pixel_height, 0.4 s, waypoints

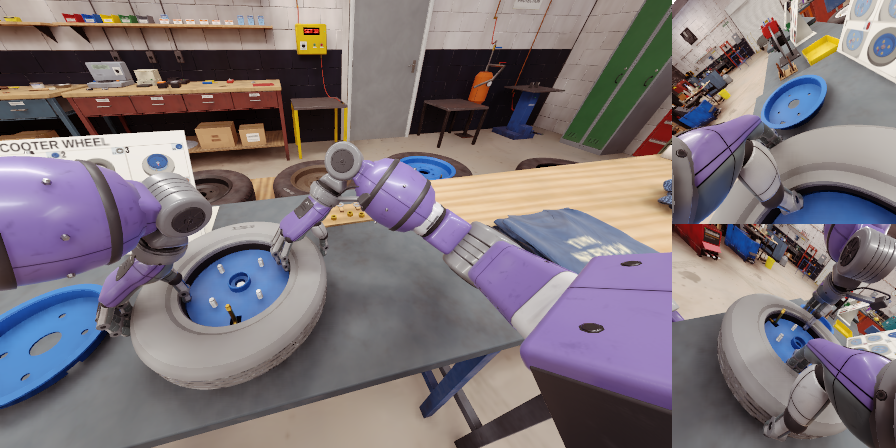R -69 366 342, 0 100 0, -89 0 -46, 71, tips 15 4 124, 21 90 125, 4 89 125, -12 92 122. L -317 366 224, 1 100 1, 89 -1 46, 72, tips 16 -7 124, 21 -95 127, 4 -92 125, -13 -92 122. Base. Head -34 38. Camera 434, 0 62 78, 100 0 0

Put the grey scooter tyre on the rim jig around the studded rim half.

R304257068500500499525t500490500i500512500m500520500r500511500 L160305067499500500524t499519498i500489497m500493500r500492500 B500500500
